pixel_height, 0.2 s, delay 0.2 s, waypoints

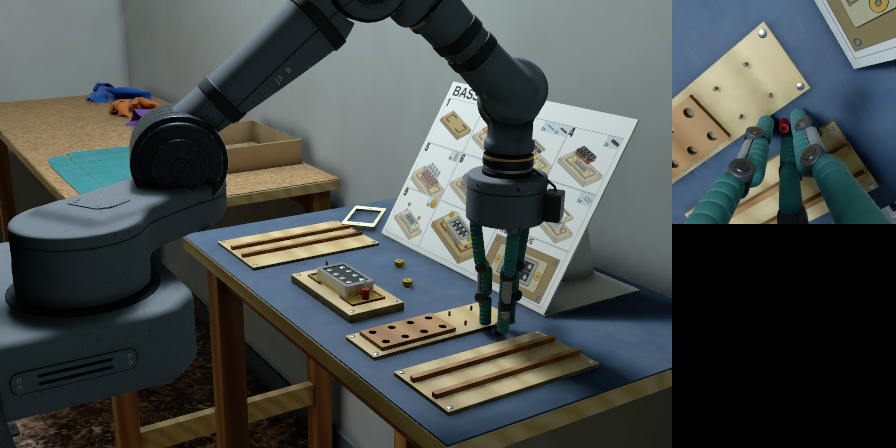R 214 469 1043, 0 100 0, 81 0 58, 21. Base. Camera 493, 0 31 95, 100 1 0

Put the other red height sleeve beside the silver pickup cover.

R498317024500500500479 B500500500
